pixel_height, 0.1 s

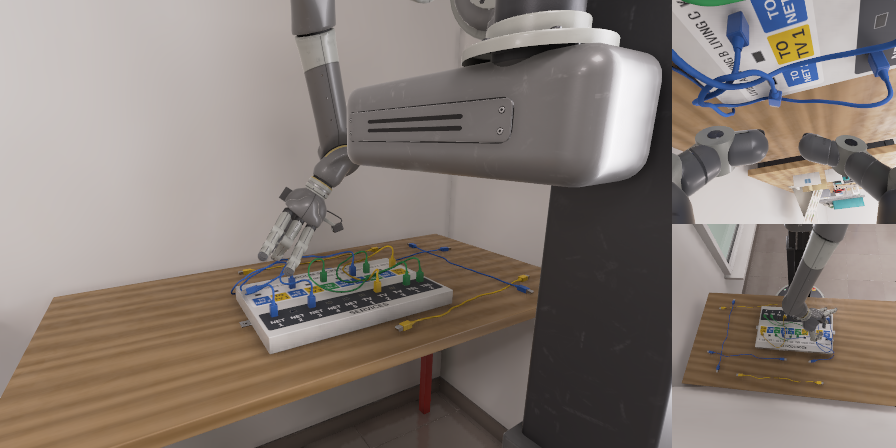R -148 273 831, -56 81 -20, 16 -13 -98, 22, tips 0 -24 158, 30 124 157, 0 21 160, -30 123 158. Base. Camera 404, 0 23 97, 100 1 0

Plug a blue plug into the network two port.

R274260121502490498500t500500501i500501499m500501500r500502498 B500500500
